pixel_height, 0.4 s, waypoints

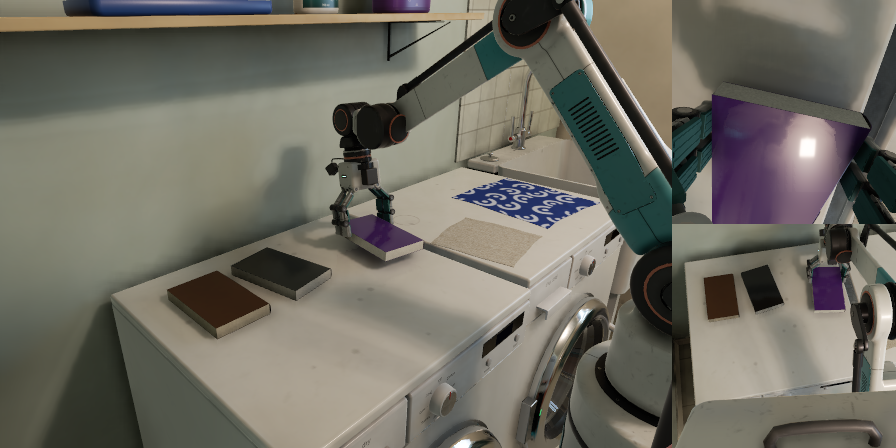R 62 457 1057, 10 98 -19, 82 3 58, 111. Camera 495, -1 39 92, 100 1 0

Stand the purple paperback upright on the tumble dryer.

R355209118505473544488
